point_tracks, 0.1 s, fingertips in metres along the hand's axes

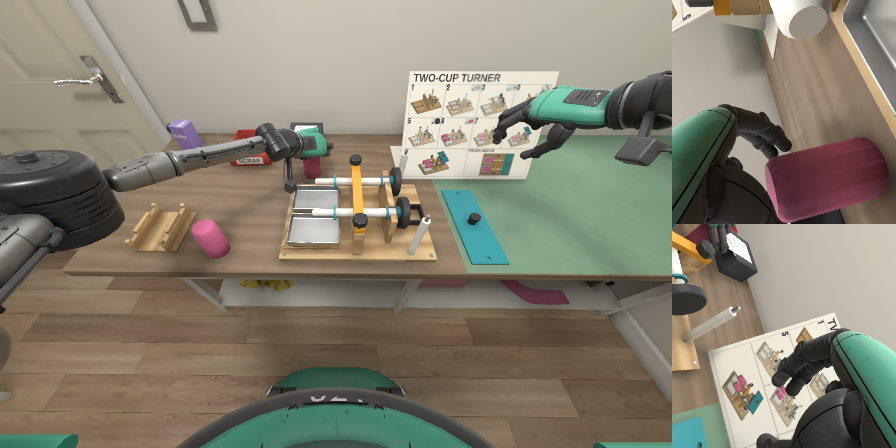R 352 -157 443, 6 24 97, -69 -69 22, 41, tips 15 19 124, 24 75 126, 6 75 126, -10 40 66, -22 39 60. L -78 -219 698, -21 -17 96, -96 22 -17, 67, tips 15 -6 125, 23 -88 126, 7 -89 126, -10 -40 66, -22 -39 59. Base. Head 0 46. Camera 493, 0 -62 -78
0: (571.3, 95.4, 0.327)
1: (526.8, 153.2, 0.436)
2: (500.0, 134.3, 0.450)
3 thumb: (0.015, 0.019, 0.124)
4 index: (0.024, 0.075, 0.126)
5 middle: (0.006, 0.075, 0.126)
6 ring: (-0.010, 0.040, 0.066)
7 little: (-0.022, 0.039, 0.060)
10: (314.9, 146.6, 0.582)
11: (296.1, 154.9, 0.690)
12: (323.6, 150.4, 0.705)
13 thumb: (0.015, -0.006, 0.125)
14 index: (0.023, -0.088, 0.126)
15 middle: (0.007, -0.089, 0.126)
16 ring: (-0.010, -0.040, 0.066)
17 little: (-0.022, -0.039, 0.059)
base: (0.000, 0.000, 0.000)
head: (0.000, 0.800)

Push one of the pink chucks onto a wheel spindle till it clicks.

0: (571.3, 95.4, 0.327)
1: (526.8, 153.2, 0.436)
2: (500.1, 134.4, 0.450)
4 index: (0.024, 0.074, 0.125)
7 little: (-0.021, 0.039, 0.060)
10: (315.2, 150.9, 0.593)
11: (297.5, 158.2, 0.701)
12: (322.9, 154.0, 0.715)
13 thumb: (0.015, -0.008, 0.125)
15 middle: (0.007, -0.087, 0.125)
17 little: (-0.021, -0.039, 0.058)
